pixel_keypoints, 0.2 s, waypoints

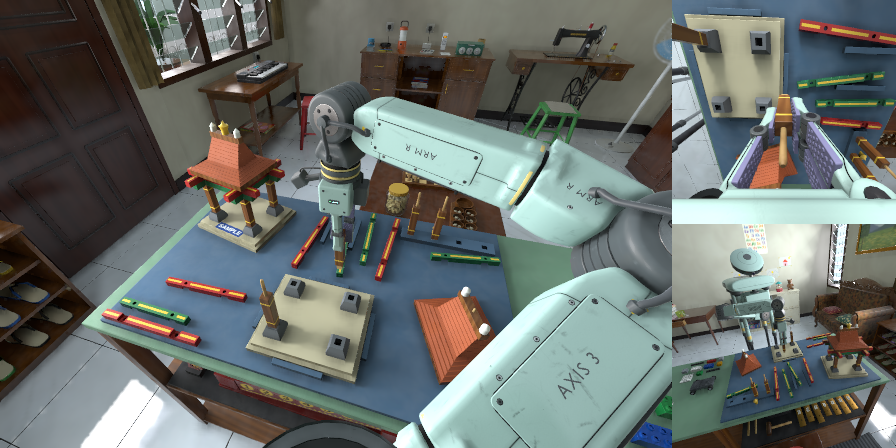R 8 28 553, 1 75 67, 26 -64 72, 17. Base. Camera 567, 0 -75 -66

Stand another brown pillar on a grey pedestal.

R472446477475528492478517470 B500500500
